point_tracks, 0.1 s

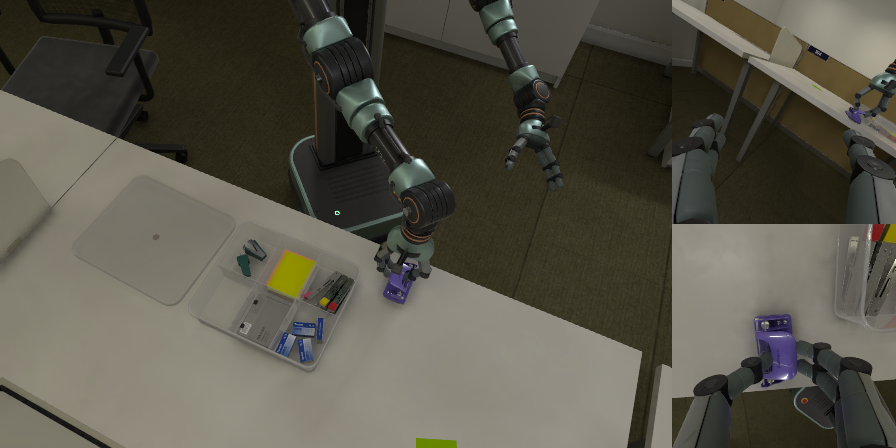R 130 99 1073, -11 57 81, -90 -40 15, 23, tips 0 -20 145, 12 20 146, -12 20 147. L 482 -121 1263, -14 90 -40, -90 -29 -33, 126, tips 0 75 145, 12 -74 147, -12 -74 147. Camera 1756, 1 -53 -85
0: (411.2, 239.3, 0.975)
1: (407.3, 275.1, 1.070)
2: (388.1, 266.5, 1.076)
3: (0.000, -0.020, 0.145)
4: (0.012, 0.020, 0.146)
5: (-0.012, 0.020, 0.147)
10: (531.6, 132.5, 1.311)
11: (508.8, 163.7, 1.239)
12: (554.8, 182.8, 1.288)
13: (0.000, 0.075, 0.145)
14: (0.012, -0.074, 0.147)
15: (-0.012, -0.074, 0.147)

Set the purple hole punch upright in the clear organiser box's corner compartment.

0: (409.8, 234.5, 0.954)
1: (402.5, 269.9, 1.049)
2: (389.7, 264.2, 1.054)
3: (0.000, -0.010, 0.141)
4: (0.012, 0.012, 0.144)
5: (-0.012, 0.011, 0.144)
10: (531.5, 132.6, 1.311)
11: (508.7, 163.7, 1.239)
12: (554.8, 182.9, 1.287)
